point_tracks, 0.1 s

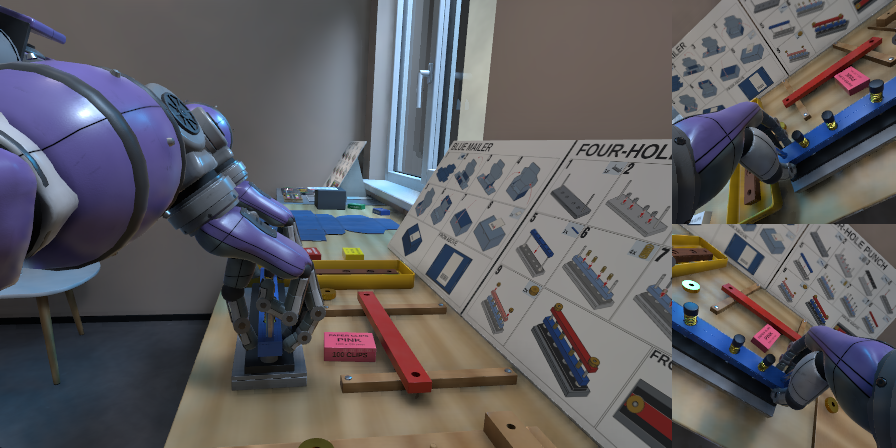R -67 114 431, -4 98 19, 99 0 17, 24, tips 15 27 124, 24 65 126, 7 65 125, -11 43 56. L -105 70 649, -3 98 19, -99 0 -17, 24, tips 14 -28 124, 24 -67 125, 6 -67 126, -10 -43 56. Base. Camera 247, 4 -98 -19
0: (271.1, 219.5, 0.408)
1: (248.2, 335.5, 0.427)
2: (291.5, 333.8, 0.435)
3: (0.015, 0.027, 0.124)
4: (0.024, 0.065, 0.126)
5: (0.007, 0.065, 0.125)
6: (-0.011, 0.043, 0.056)
10: (267.5, 191.0, 0.627)
11: (252.7, 268.7, 0.645)
12: (281.4, 268.3, 0.653)
13: (0.014, -0.028, 0.124)
14: (0.024, -0.067, 0.125)
15: (0.006, -0.067, 0.126)
16: (-0.010, -0.043, 0.056)
base: (0.000, 0.000, 0.000)

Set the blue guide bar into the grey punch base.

0: (271.1, 219.6, 0.408)
1: (242.4, 335.8, 0.426)
2: (297.0, 333.6, 0.436)
3: (0.015, 0.021, 0.124)
4: (0.025, 0.072, 0.126)
5: (0.007, 0.071, 0.125)
6: (-0.011, 0.042, 0.061)
10: (267.5, 191.0, 0.627)
11: (248.8, 268.8, 0.644)
12: (285.2, 268.2, 0.654)
13: (0.014, -0.021, 0.124)
14: (0.023, -0.072, 0.125)
15: (0.006, -0.072, 0.126)
16: (-0.010, -0.042, 0.061)
